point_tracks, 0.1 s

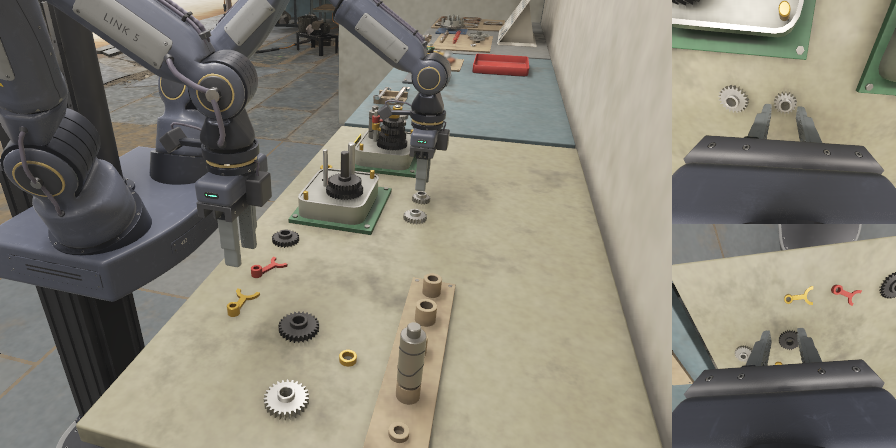R -130 33 716, 0 87 49, 30 -47 83, 37. L 183 -91 1106, 0 87 49, 29 -46 84, 36. Base. Camera 1358, 0 -87 -49
0: (232.0, 166.1, 0.657)
1: (230.5, 258.1, 0.692)
2: (249.4, 236.9, 0.740)
10: (426.1, 125.1, 1.048)
11: (423.4, 174.7, 1.130)
12: (419.3, 185.1, 1.083)
base: (0.000, 0.000, 0.000)

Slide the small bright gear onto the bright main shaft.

0: (231.8, 166.1, 0.657)
1: (230.4, 258.1, 0.692)
2: (249.4, 236.9, 0.740)
10: (425.9, 126.3, 1.050)
11: (423.3, 175.8, 1.132)
12: (419.2, 186.2, 1.085)
